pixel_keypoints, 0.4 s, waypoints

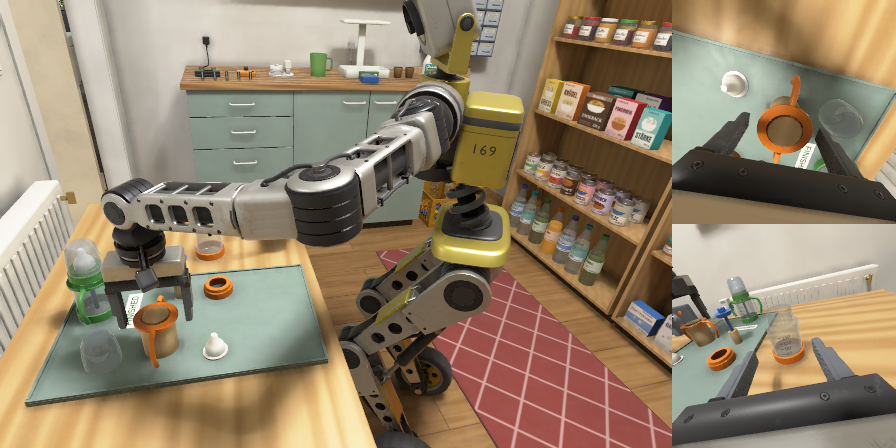R -229 4 977, -89 33 -32, -44 -46 77, 75. L -299 153 678, -5 87 49, -97 7 -23, 92. Base. Camera 1279, 6 -87 -49

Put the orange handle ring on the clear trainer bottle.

R450477500 L308546500297638507343631493 B500500500
